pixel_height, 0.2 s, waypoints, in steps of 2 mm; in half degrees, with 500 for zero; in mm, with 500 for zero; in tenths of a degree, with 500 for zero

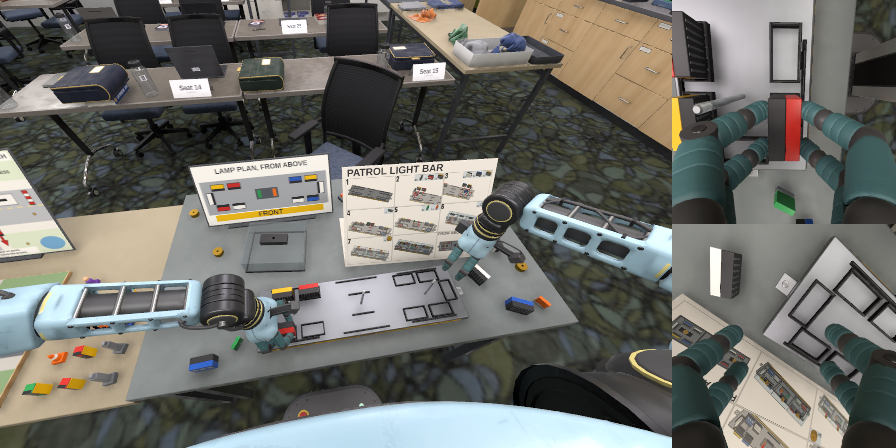R 322 569 315, -1 100 -1, -70 -1 -71, 67, tips 19 -41 131, 19 42 132, -19 41 131, -19 -42 131. L -128 613 159, 26 97 5, 16 1 -99, 21, tips 19 19 130, 19 -18 130, -19 -18 130, -19 18 130. Base. Camera 1535, 0 79 61, 100 0 0

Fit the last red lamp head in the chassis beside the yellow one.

R479263467501519499501t500500500i500501500m500501500r500499500 L280328461500500500485t500490496i500517494m500517494r500484493 B500500500
